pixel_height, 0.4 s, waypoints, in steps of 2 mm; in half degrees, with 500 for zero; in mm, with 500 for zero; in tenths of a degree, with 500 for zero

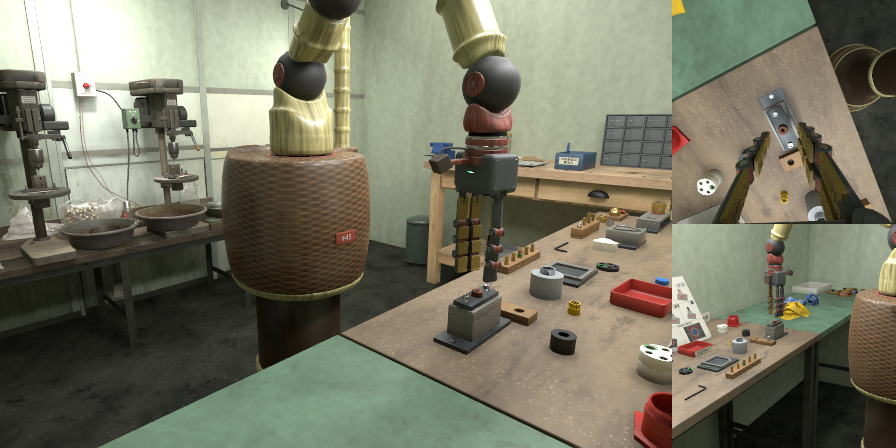R 230 233 688, 0 100 -1, -36 1 93, 44. Base. Camera 1174, 0 23 97, 100 1 0

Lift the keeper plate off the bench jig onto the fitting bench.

R477268466500457500500 B500500500
